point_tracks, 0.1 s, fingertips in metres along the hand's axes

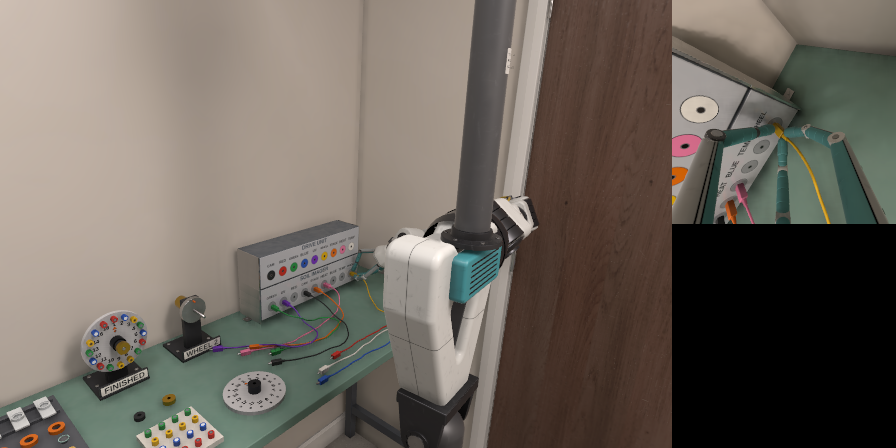R 79 188 1647, -56 47 68, 47 86 -20, 13, tips 0 -22 199, 8 2 199, -8 2 198. Base. Camera 716, 2 -96 -29
0: (376.4, 260.5, 1.565)
1: (354.0, 269.8, 1.651)
2: (358.3, 277.7, 1.644)
3 thumb: (0.000, -0.022, 0.199)
4 index: (0.008, 0.002, 0.199)
5 middle: (-0.008, 0.002, 0.198)
base: (0.000, 0.000, 0.000)

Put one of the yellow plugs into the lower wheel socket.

0: (373.4, 258.3, 1.572)
1: (350.4, 266.0, 1.658)
2: (355.7, 276.1, 1.650)
4 index: (-0.010, -0.014, 0.190)
5 middle: (0.011, -0.009, 0.191)
